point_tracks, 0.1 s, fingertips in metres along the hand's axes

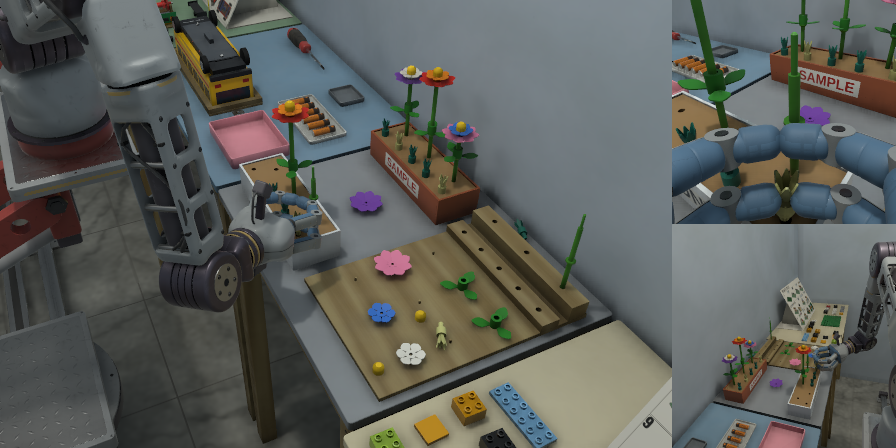R -55 -22 1023, 44 -36 82, 89 30 -35, 0, tips 18 -8 130, 18 5 130, -18 11 129, -18 -10 130. Base. Camera 734, 0 -77 -64
0: (257.4, 238.0, 0.924)
1: (293.8, 206.8, 1.026)
2: (305.1, 210.5, 1.019)
3 thumb: (0.018, -0.008, 0.130)
4 index: (0.018, 0.005, 0.130)
5 middle: (-0.018, 0.011, 0.129)
6 ring: (-0.018, -0.010, 0.130)
base: (0.000, 0.000, 0.000)

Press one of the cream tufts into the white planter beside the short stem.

0: (257.2, 234.0, 0.921)
1: (293.7, 202.7, 1.022)
2: (305.0, 206.4, 1.015)
3 thumb: (0.018, -0.006, 0.130)
4 index: (0.018, 0.003, 0.129)
5 middle: (-0.018, 0.009, 0.129)
6 ring: (-0.018, -0.008, 0.129)
